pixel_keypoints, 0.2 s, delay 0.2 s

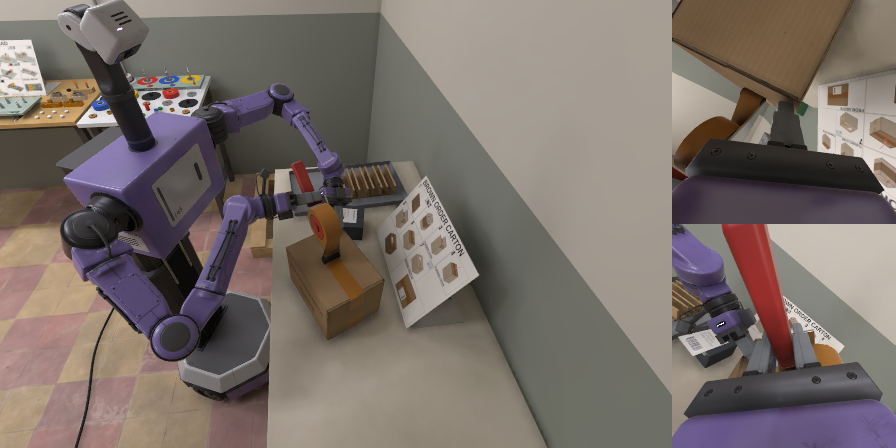R -60 -78 936, 91 -21 37, 37 -3 -93, 27. L 10 4 1061, 13 96 -23, 89 -1 46, 0. Base. Camera 961, 1 -69 -72

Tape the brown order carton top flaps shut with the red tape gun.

R431457549469447532471446560 L497451502505502503499502503 B500500500
